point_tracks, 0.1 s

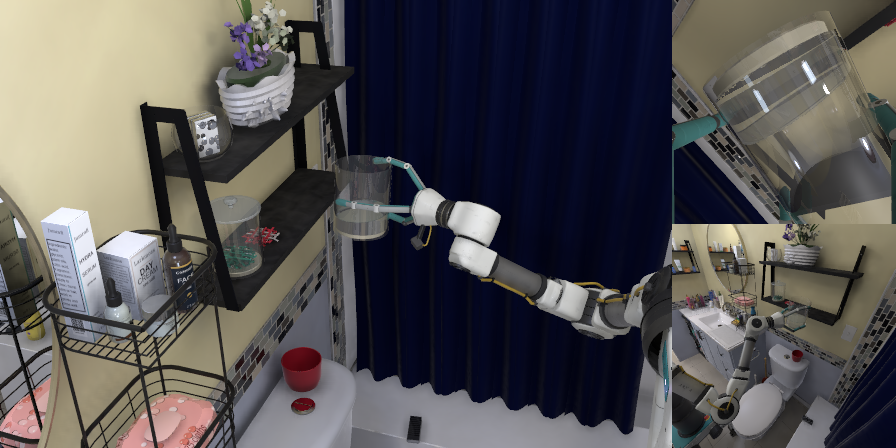R 73 -79 1771, -77 -27 58, -30 -65 -70, 144, tips 0 -68 200, 88 49 198, -57 35 201. Base. Camera 2079, -4 -88 -47
0: (409.8, 201.8, 1.701)
1: (376.1, 212.1, 1.828)
2: (357.0, 163.5, 1.714)
3: (0.000, -0.068, 0.200)
4: (0.088, 0.049, 0.198)
5: (-0.057, 0.035, 0.201)
base: (0.000, 0.000, 0.000)

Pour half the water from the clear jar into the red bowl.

0: (408.7, 230.9, 1.717)
1: (370.8, 240.3, 1.832)
2: (358.6, 193.2, 1.735)
3: (0.000, -0.059, 0.200)
4: (0.062, 0.036, 0.205)
5: (-0.050, 0.040, 0.201)
